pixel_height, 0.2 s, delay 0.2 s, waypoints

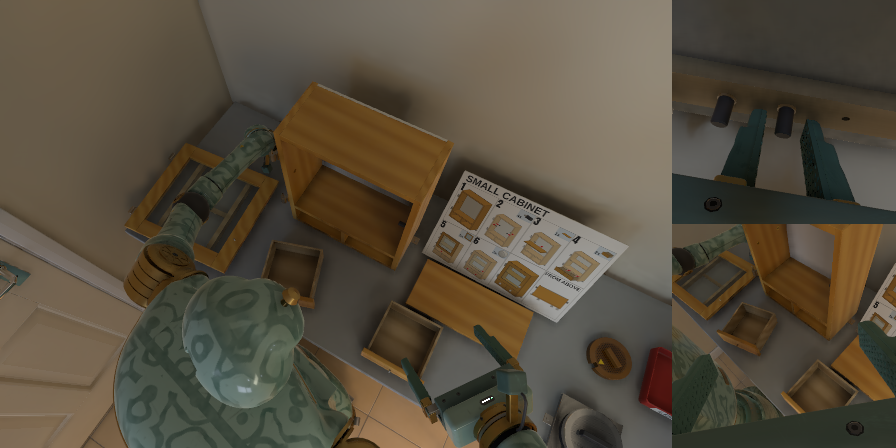R 157 630 82, -29 58 76, 92 -5 39, 110. L -158 1146 825, 34 79 52, -84 0 55, 28. Base. Camera 1181, -1 91 42, 100 1 0

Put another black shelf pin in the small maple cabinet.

R444351551500500500500 L290143034499500501472 B500500500
